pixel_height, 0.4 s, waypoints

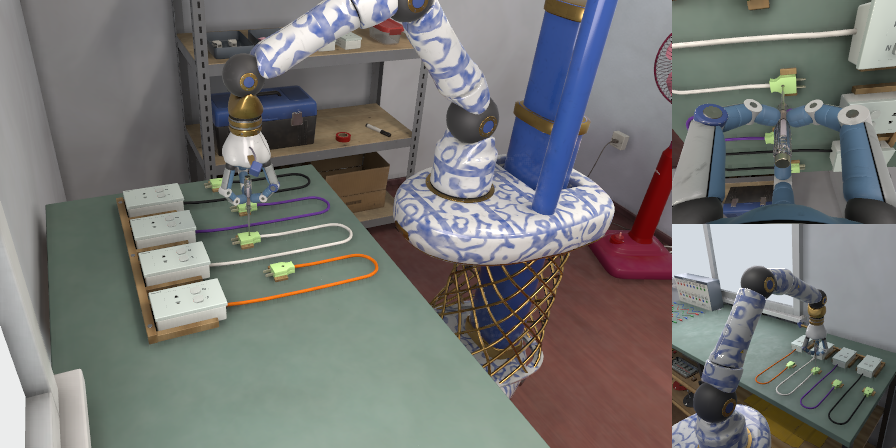R -145 588 985, -1 100 -1, -98 -1 21, 9, tips 0 -13 132, 10 6 132, -12 5 132. Base. Camera 686, 3 54 84, 100 -5 0

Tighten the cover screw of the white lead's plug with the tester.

R247201096500601501491t501515489i480490480m520489482 B500500500
